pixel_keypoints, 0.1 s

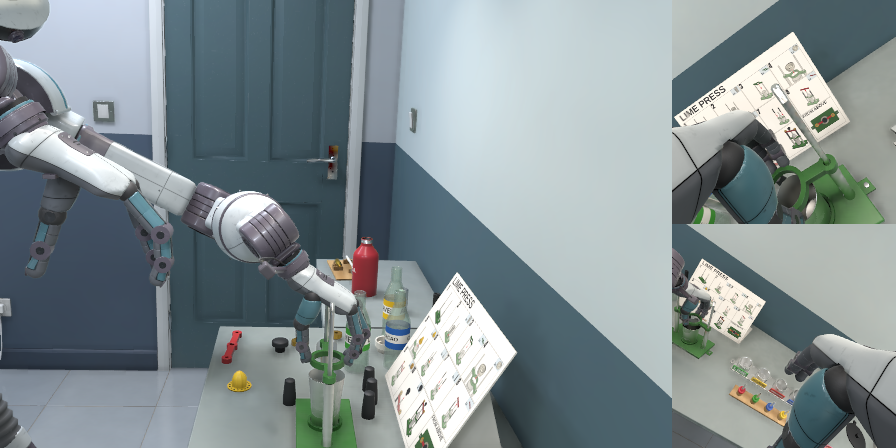R -281 49 798, -4 97 25, 100 3 7, 119, tips 21 -14 152, 30 130 154, 6 130 155. L -12 239 1248, -4 97 25, -100 -3 -6, 58, tips 22 -16 153, 30 -94 155, 6 -94 154. Base. Camera 702, 4 -97 -25

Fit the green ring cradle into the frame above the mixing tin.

R259410500 L495603501476694501509695500t501477497i499514498m501508498 B500500500
